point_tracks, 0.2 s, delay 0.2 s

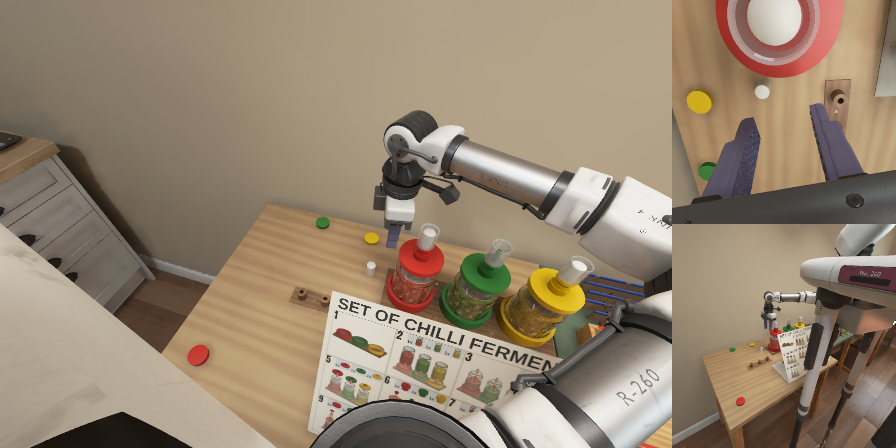R 117 20 611, 1 69 73, -13 72 -68, 40. Base. Camera 670, 0 -69 -73
0: (399.5, 188.3, 0.524)
1: (390.6, 222.1, 0.632)
2: (390.7, 243.6, 0.591)
base: (0.000, 0.000, 0.000)

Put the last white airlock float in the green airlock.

0: (379.5, 213.8, 0.621)
1: (374.7, 239.2, 0.729)
2: (373.8, 258.7, 0.688)
